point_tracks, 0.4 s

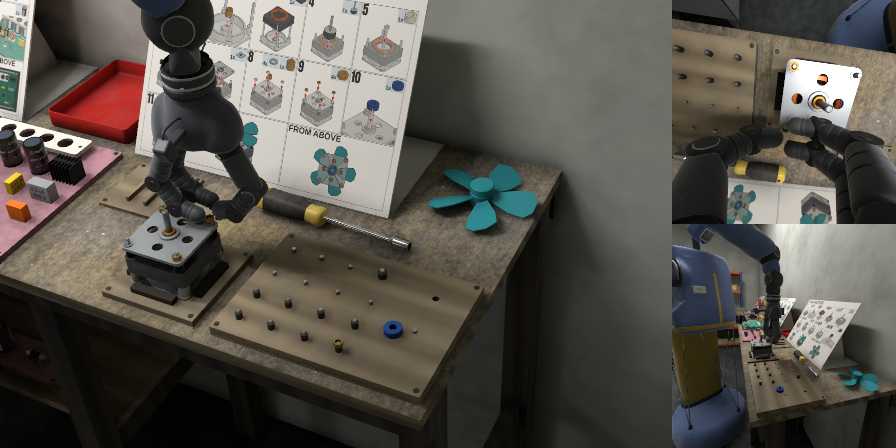R -150 -12 1171, 7 79 61, -91 -20 35, 2, tips 0 -13 158, 15 14 161, -15 11 160. Camera 766, -7 -78 -62
0: (197.7, 130.5, 1.097)
1: (220.8, 215.0, 1.167)
2: (204.9, 211.5, 1.175)
3: (0.000, -0.013, 0.158)
4: (0.015, 0.014, 0.161)
5: (-0.015, 0.011, 0.160)

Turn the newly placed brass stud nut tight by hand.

0: (199.0, 131.3, 1.095)
1: (219.4, 217.0, 1.164)
2: (208.3, 211.1, 1.175)
3: (0.000, -0.010, 0.157)
4: (0.015, 0.009, 0.159)
5: (-0.015, 0.007, 0.159)
